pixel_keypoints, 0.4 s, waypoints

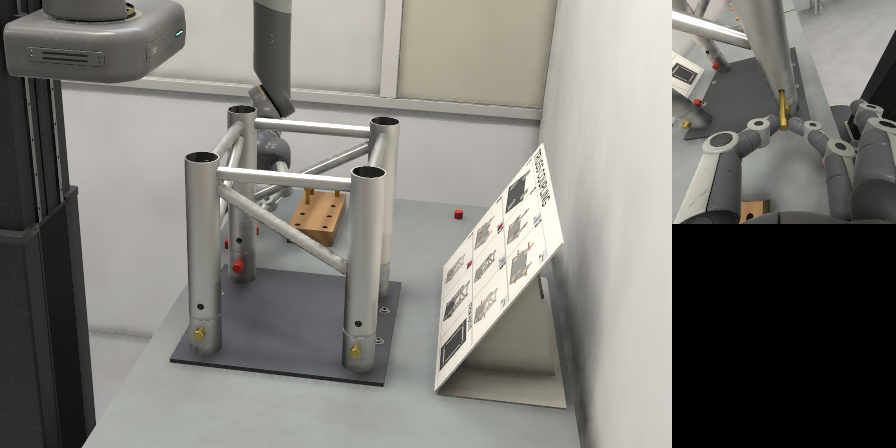R -153 -26 1705, -8 81 -58, -95 11 28, 9, tips 0 -18 175, 30 95 176, 0 15 177, -30 108 170. Base. Camera 775, 4 -91 -41

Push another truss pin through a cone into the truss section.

R424407495422480496411482494t500520491i500500500m500471485r500501499 B500500500
